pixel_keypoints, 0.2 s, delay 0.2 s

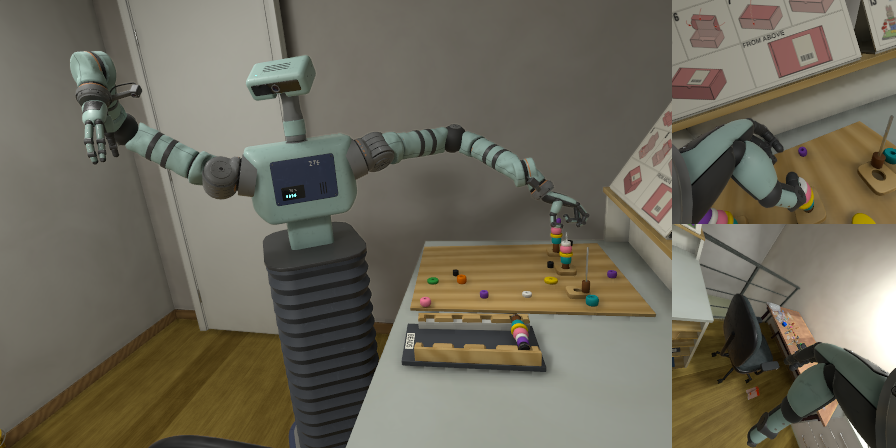R -472 -143 862, 13 95 28, 19 26 -95, 81, tips 13 -10 103, 18 89 104, 3 90 105. L 649 12 1154, 4 98 -19, -98 7 19, 19, tips 14 -17 91, 14 -61 92, 5 -36 63. Base. Camera 565, -13 -95 -29

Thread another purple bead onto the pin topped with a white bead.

R256306497280393498264400497 L746445453742511478754510479t500499500i500500500m500500499 B500500500
